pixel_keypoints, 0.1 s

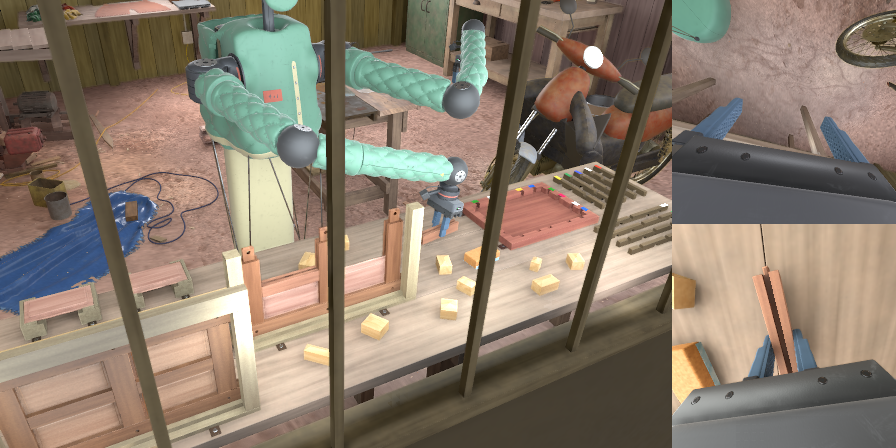R 331 21 1842, -13 88 46, -56 -45 70, 25. L 522 -559 2288, 0 84 54, 86 -27 43, 110. Base. Camera 1038, 0 -84 -54

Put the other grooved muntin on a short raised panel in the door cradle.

R608445489602499494598495484 L632246500641287500616295500
